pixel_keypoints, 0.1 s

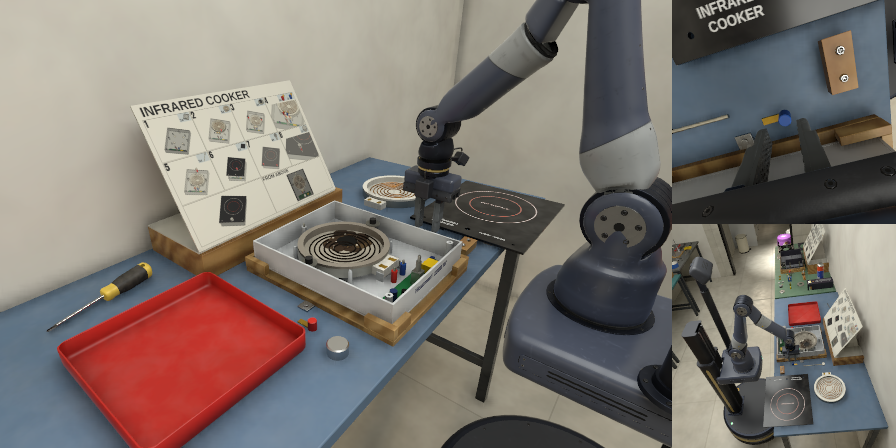R 203 0 928, 0 89 45, 78 29 -56, 30. Base. Camera 466, 0 -89 -45

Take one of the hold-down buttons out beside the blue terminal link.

R592392478577468479598476479 B500500500
